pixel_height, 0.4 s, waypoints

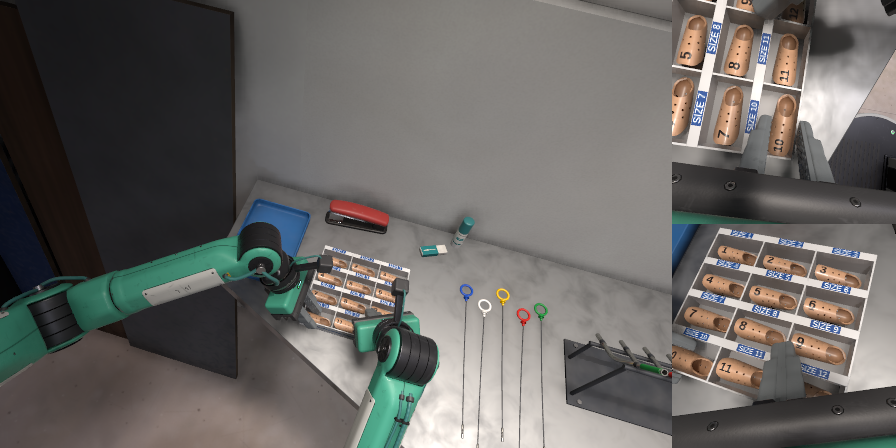R 148 789 347, -11 76 64, 98 0 18, 0. L 33 801 346, 47 86 -18, -26 -5 -96, 25. Camera 832, 8 81 58, 100 -10 0

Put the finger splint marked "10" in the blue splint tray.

R369316032497500501500 L311316024494500502501
